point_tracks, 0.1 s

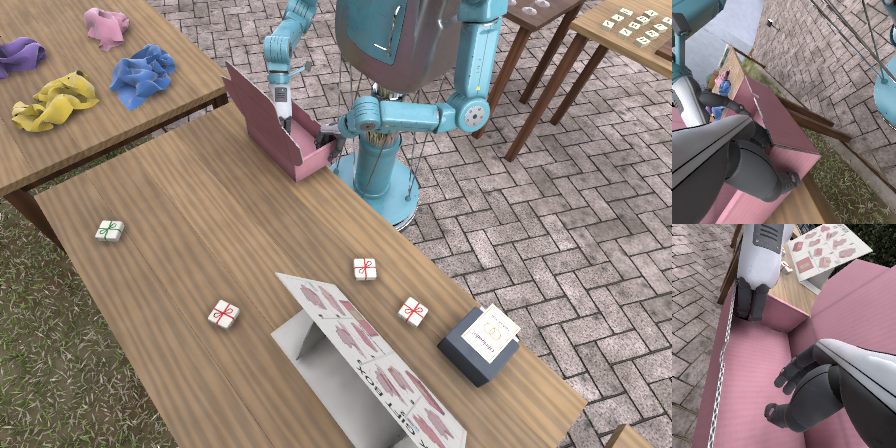R -155 -294 1189, -9 47 88, 5 88 -47, 24, tips 16 29 124, 21 67 126, 4 68 125. L -24 -202 1161, -21 73 66, 68 59 -44, 5, tips 16 -38 123, 21 -58 124, 4 -59 124. Base. Camera 1669, 4 -55 -83
0: (283.2, 97.3, 1.084)
1: (284.4, 121.7, 1.199)
2: (284.2, 132.5, 1.179)
3: (0.016, 0.029, 0.124)
4: (0.021, 0.067, 0.126)
5: (0.004, 0.068, 0.125)
10: (335.4, 119.2, 1.082)
11: (329.7, 157.5, 1.156)
12: (324.2, 153.2, 1.167)
13: (0.016, -0.038, 0.123)
14: (0.021, -0.058, 0.124)
15: (0.004, -0.059, 0.124)
base: (0.000, 0.000, 0.000)

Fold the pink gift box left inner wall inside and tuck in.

0: (289.9, 89.1, 1.044)
1: (287.6, 112.9, 1.159)
2: (289.0, 122.7, 1.146)
3: (0.016, 0.036, 0.122)
4: (0.021, 0.060, 0.124)
5: (0.004, 0.066, 0.124)
10: (335.3, 119.4, 1.082)
11: (329.1, 157.3, 1.157)
12: (324.6, 153.8, 1.165)
13: (0.017, -0.052, 0.118)
14: (0.021, -0.050, 0.121)
15: (0.004, -0.054, 0.122)
